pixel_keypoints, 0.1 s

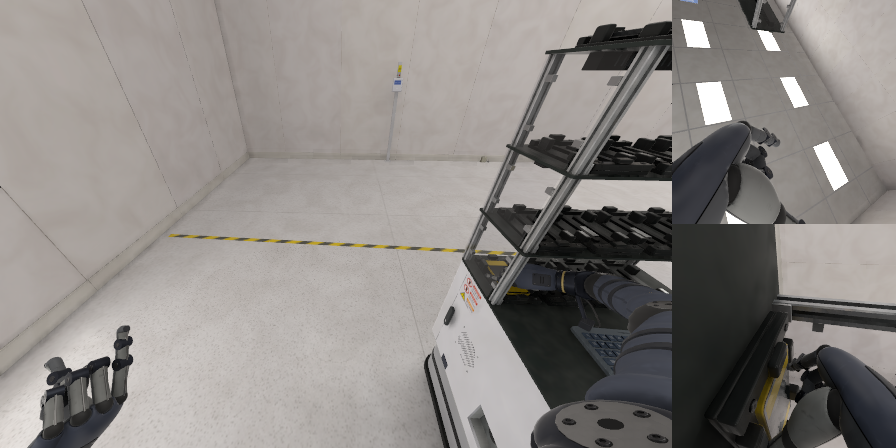R 574 179 755, 3 6 100, -100 -7 4, 71, tips 16 -12 123, 15 106 124, 6 43 74, -10 40 66, -22 40 59. L -352 180 319, -39 -87 30, -90 42 7, 72, tips 15 12 123, 15 -106 123, 6 -44 74, -10 -41 66, -22 -39 59. Base. Head -20 34. Camera 598, 0 -82 -57

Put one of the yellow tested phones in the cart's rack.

R703588478688579481656575482t501500499i500500500m500500499r500500500l500500500 L259833500229704500280668500i500500500m500499499r500500500l500500500 B500500500
